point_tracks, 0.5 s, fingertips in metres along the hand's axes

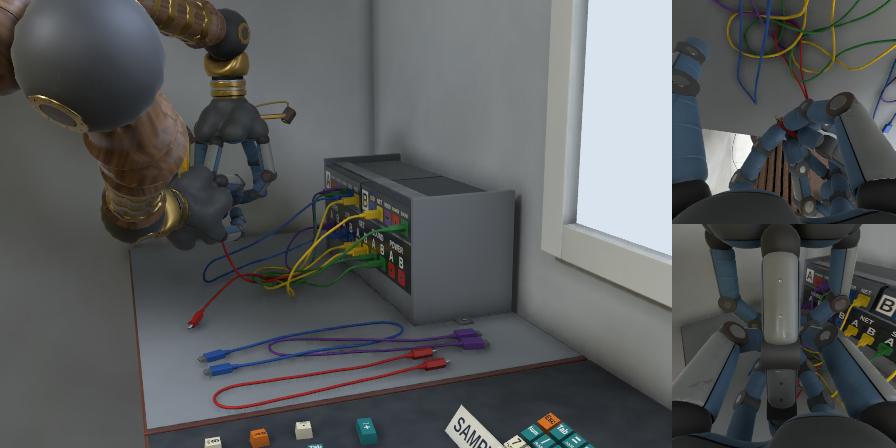R -184 -32 1193, 29 -6 96, 66 74 -15, 16, tips 0 -18 179, 16 0 179, 0 18 179, -18 0 179. L -174 -37 1227, 3 97 23, 96 4 -29, 5, tips 0 13 163, 116 0 177, 0 -12 162, -115 0 177. Base. Camera 1209, -3 -97 -23
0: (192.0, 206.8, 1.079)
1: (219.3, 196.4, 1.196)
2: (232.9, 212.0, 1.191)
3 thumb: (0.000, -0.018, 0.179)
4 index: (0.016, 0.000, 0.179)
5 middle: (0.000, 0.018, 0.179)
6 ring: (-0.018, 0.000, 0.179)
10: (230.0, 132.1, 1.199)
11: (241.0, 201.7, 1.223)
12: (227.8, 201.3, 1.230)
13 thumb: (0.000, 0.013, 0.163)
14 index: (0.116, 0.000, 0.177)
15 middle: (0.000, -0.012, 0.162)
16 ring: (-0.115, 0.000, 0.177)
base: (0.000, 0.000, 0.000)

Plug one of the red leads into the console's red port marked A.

0: (193.1, 204.1, 1.081)
1: (222.8, 196.9, 1.198)
2: (231.4, 206.8, 1.194)
3 thumb: (0.000, -0.014, 0.178)
4 index: (0.012, 0.000, 0.179)
5 middle: (0.000, 0.008, 0.179)
6 ring: (-0.010, 0.000, 0.179)
10: (229.5, 130.2, 1.199)
11: (239.1, 199.9, 1.223)
12: (228.5, 199.5, 1.229)
13 thumb: (0.000, 0.010, 0.161)
14 index: (0.115, 0.000, 0.177)
15 middle: (0.000, -0.006, 0.158)
